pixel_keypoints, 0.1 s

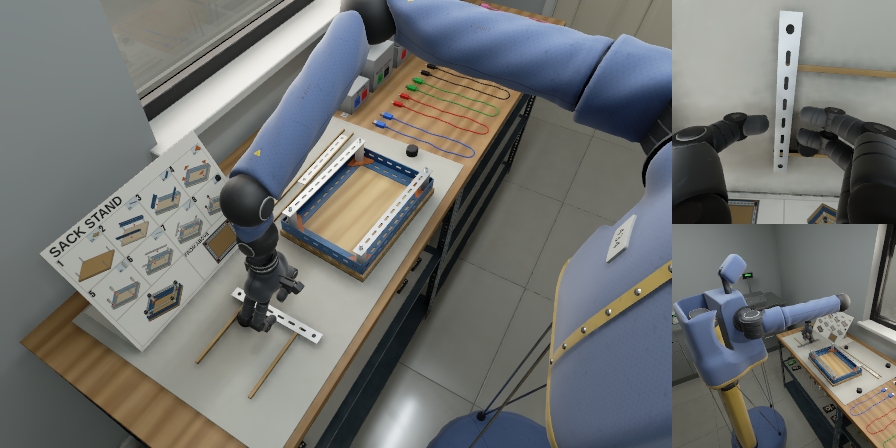R -139 190 1071, 2 63 77, -52 67 -54, 34, tips 0 -29 159, 15 28 160, -15 28 160. Base. Camera 987, -2 -64 -77

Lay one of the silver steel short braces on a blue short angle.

R432591522445622517434644522t500506500i500496500m500496500 B500500500
